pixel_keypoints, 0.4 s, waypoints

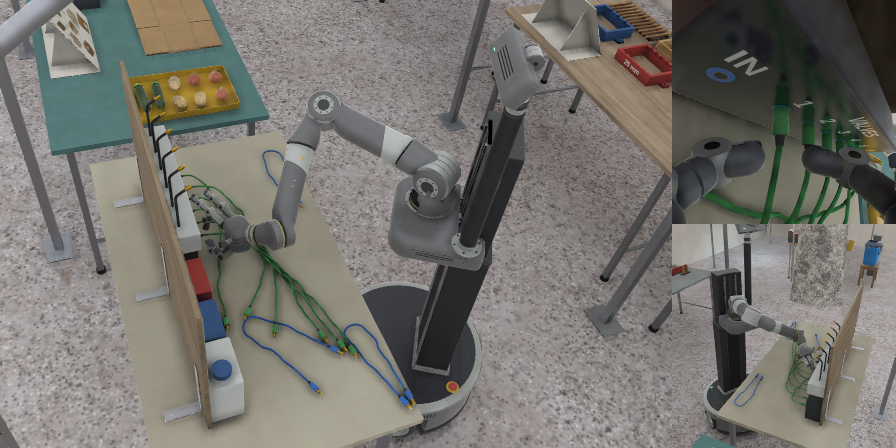R -403 33 2079, -86 2 50, -15 -96 -23, 27, tips 0 -26 158, 30 123 158, 0 24 160, -30 124 157. Base. Camera 2454, 9 -68 -73

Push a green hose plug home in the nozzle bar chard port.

R417511484390535481384510482t500500500i500501499m500500500r500500500 B500500500
